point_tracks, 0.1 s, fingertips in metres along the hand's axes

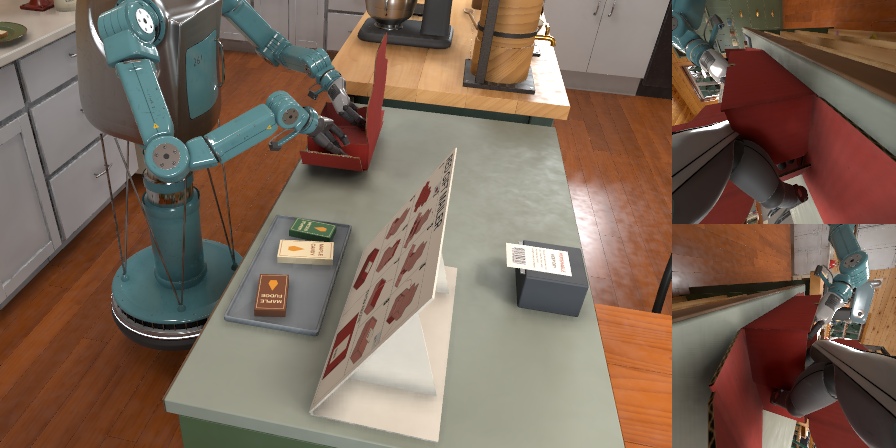R 22 -176 1519, 67 68 29, 20 -54 82, 0, tips 15 39 124, 21 50 125, 4 51 124. L 82 -290 1713, 79 53 32, 4 -56 83, 33, tips 15 -14 125, 21 -60 126, 4 -63 126. Base. Camera 739, 4 -83 -56
0: (311.2, 118.3, 1.485)
1: (343.0, 154.8, 1.511)
2: (344.5, 151.3, 1.528)
3 thumb: (0.015, 0.039, 0.124)
4 index: (0.021, 0.050, 0.125)
5 middle: (0.004, 0.051, 0.124)
10: (330.7, 95.6, 1.675)
11: (364.0, 117.1, 1.735)
12: (364.0, 124.8, 1.691)
13 thumb: (0.015, -0.014, 0.125)
14 index: (0.021, -0.060, 0.126)
15 middle: (0.004, -0.063, 0.126)
base: (0.000, 0.000, 0.000)

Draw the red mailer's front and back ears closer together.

0: (311.6, 119.0, 1.486)
1: (343.1, 155.8, 1.513)
2: (344.6, 152.2, 1.530)
3 thumb: (0.021, 0.075, 0.103)
4 index: (0.018, 0.023, 0.109)
5 middle: (0.005, 0.041, 0.118)
10: (330.4, 97.3, 1.680)
11: (364.3, 118.7, 1.735)
12: (364.0, 125.6, 1.695)
14 index: (0.021, -0.054, 0.126)
15 middle: (0.004, -0.057, 0.126)
